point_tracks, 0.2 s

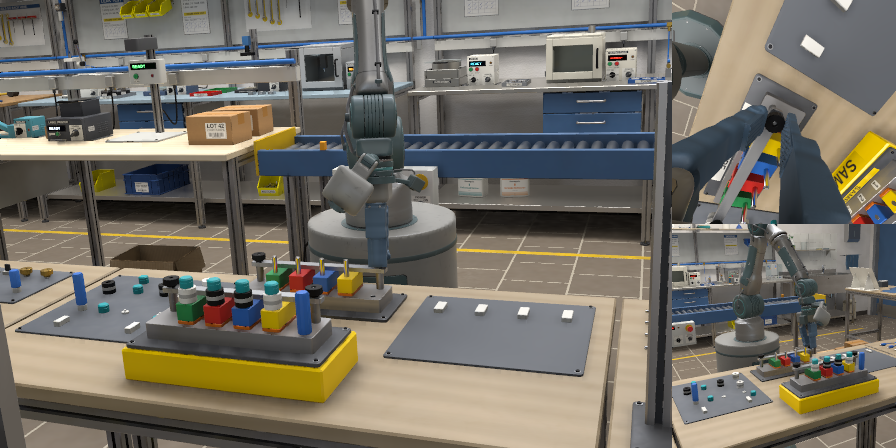R 73 63 1392, 4 99 10, -16 11 -98, 22. Base. Camera 496, -6 -97 -25
0: (374.7, 190.2, 1.380)
1: (378.3, 257.0, 1.413)
2: (375.5, 260.7, 1.371)
base: (0.000, 0.000, 0.000)

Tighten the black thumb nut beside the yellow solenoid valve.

0: (376.8, 190.4, 1.378)
1: (379.1, 257.8, 1.407)
2: (369.3, 260.1, 1.380)
